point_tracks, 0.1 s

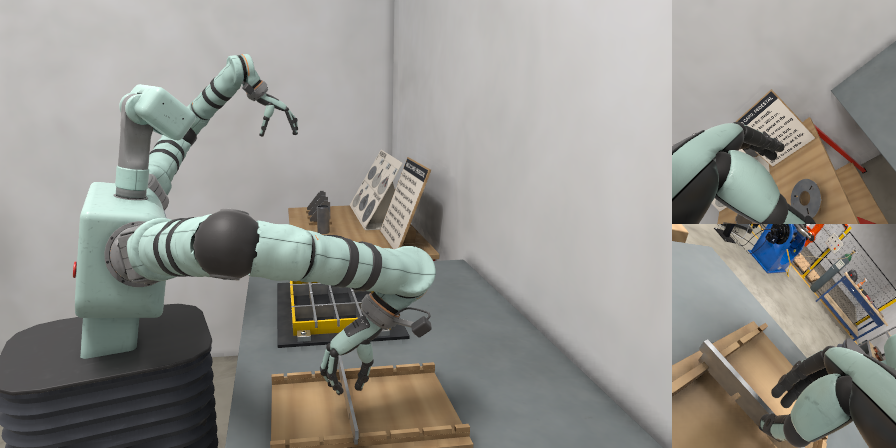R 21 258 815, 1 96 26, -99 6 -16, 18, tips 13 24 104, 18 55 105, 3 55 105. L -166 -266 1475, 2 96 27, -93 11 -36, 81, tips 13 10 103, 18 -89 104, 3 -90 105. Base. Camera 529, -2 -96 -27
0: (347.5, 315.3, 0.783)
1: (359.8, 382.6, 0.818)
2: (336.3, 385.2, 0.812)
3: (0.013, 0.024, 0.104)
4: (0.018, 0.055, 0.105)
5: (0.003, 0.055, 0.105)
10: (275.8, 88.6, 1.442)
11: (260.8, 132.3, 1.457)
12: (294.3, 130.5, 1.493)
13: (0.013, 0.010, 0.103)
14: (0.018, -0.089, 0.104)
15: (0.003, -0.090, 0.105)
base: (0.000, 0.000, 0.000)

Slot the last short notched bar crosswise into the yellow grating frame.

0: (347.2, 314.8, 0.784)
1: (359.5, 382.1, 0.818)
2: (335.9, 384.7, 0.812)
4: (0.018, 0.056, 0.106)
5: (0.003, 0.055, 0.106)
10: (275.8, 88.6, 1.443)
11: (260.8, 132.3, 1.457)
12: (294.3, 130.5, 1.493)
